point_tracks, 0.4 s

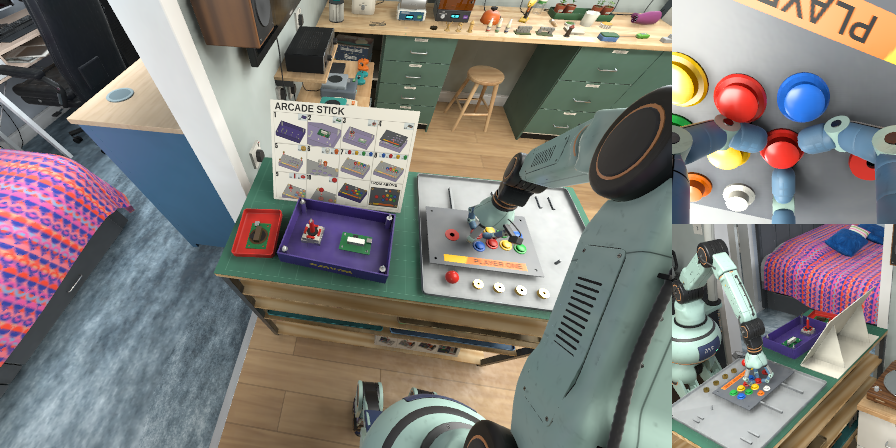R 414 32 764, 0 56 83, -95 -27 18, 27, tips 0 -22 133, 17 10 133, -20 11 133. Base. Camera 673, 0 -56 -83
0: (496.0, 209.1, 0.664)
1: (483.5, 235.9, 0.759)
2: (466.7, 231.5, 0.768)
3: (0.000, -0.022, 0.133)
4: (0.017, 0.010, 0.133)
5: (-0.020, 0.011, 0.133)
base: (0.000, 0.000, 0.000)

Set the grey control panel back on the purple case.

0: (497.8, 207.0, 0.657)
1: (482.3, 233.6, 0.753)
2: (470.6, 230.6, 0.759)
3: (0.000, -0.004, 0.121)
4: (-0.005, -0.003, 0.113)
5: (0.004, -0.003, 0.114)
